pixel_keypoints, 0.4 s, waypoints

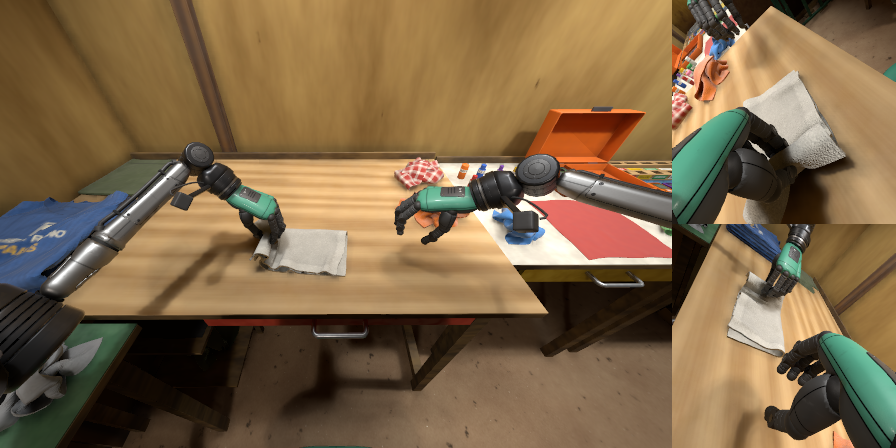R 170 22 487, -23 67 71, -90 -42 11, 40, tips 15 20 124, 21 74 125, 4 75 125, -12 75 122, -28 77 109. L -171 35 550, 0 75 66, -100 -4 4, 5, tips 16 -39 123, 19 -60 125, 4 -59 125, -13 -55 122, -27 -56 109. Base. Head 0 32. Camera 1261, 0 -75 -66

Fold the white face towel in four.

R608450500590523499563504501t500500500i500499500m500500500r500500500l500500500 L424449471432512474439512475t503470485i500520492m500510496r500502499l500501500 B500500500 E500500
